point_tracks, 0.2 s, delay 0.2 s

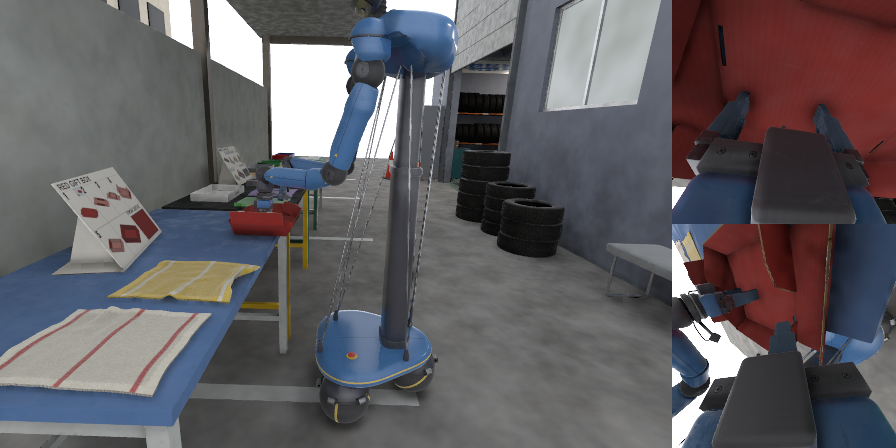R -271 -127 1757, -11 85 -52, -5 52 86, 0. L -301 12 1534, -3 97 26, 3 -26 97, 94. Base. Camera 1232, 3 -97 -26
0: (284.5, 177.9, 1.819)
1: (279.7, 195.9, 1.749)
2: (280.0, 198.2, 1.766)
10: (264.2, 198.2, 1.502)
11: (267.7, 222.4, 1.588)
12: (261.7, 229.4, 1.479)
base: (0.000, 0.000, 0.000)

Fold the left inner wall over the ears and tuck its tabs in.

0: (292.1, 176.0, 1.852)
1: (287.0, 194.4, 1.789)
2: (287.2, 196.5, 1.807)
10: (264.4, 201.3, 1.505)
11: (268.0, 225.3, 1.591)
12: (262.0, 232.5, 1.481)
